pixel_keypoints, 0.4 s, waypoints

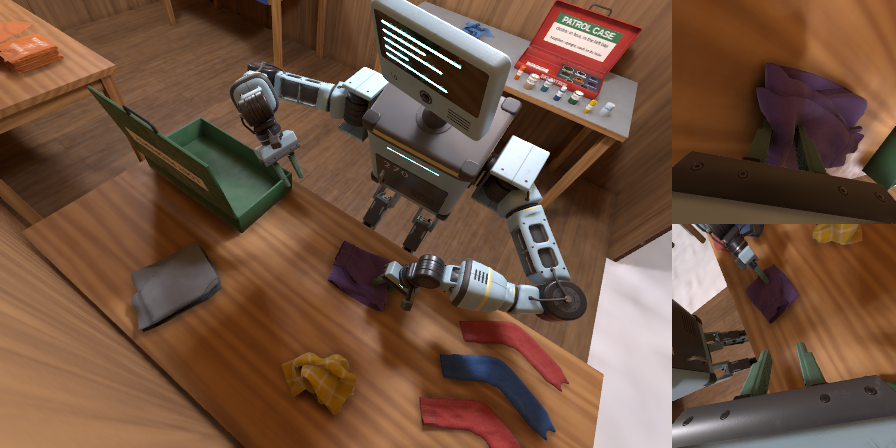R -123 -131 912, 38 77 51, -78 57 -27, 35. L 143 196 1016, -51 33 79, -76 -61 -24, 31. Base. Camera 941, 11 -58 -81

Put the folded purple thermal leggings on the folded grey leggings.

R437374500 L571584508538584501546594503 B500500500
